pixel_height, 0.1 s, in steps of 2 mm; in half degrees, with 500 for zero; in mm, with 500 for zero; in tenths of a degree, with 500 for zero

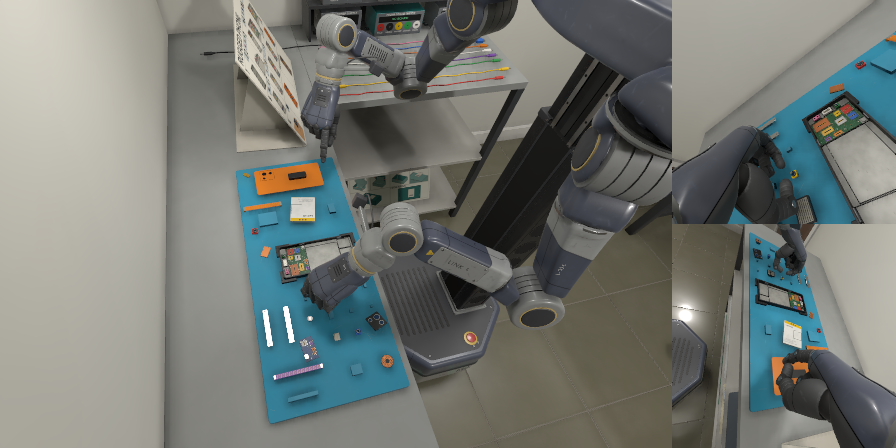R 12 624 700, 7 98 17, -34 19 -92, 0, tips 33 78 94, 29 110 121, 5 40 64, -10 37 59, -22 38 55. L 19 690 308, 0 100 0, 94 0 34, 6, tips 17 -30 107, 18 -60 108, 6 -43 74, -10 -40 65, -21 -39 59. Base. Camera 1518, 4 82 57, 100 -5 0

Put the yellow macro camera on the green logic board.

R326137447t500500500i500499500m500499500r500500500l500500501 L327294414500500500499t501499499i500502499m500500500r500500499l500500499 B500500500
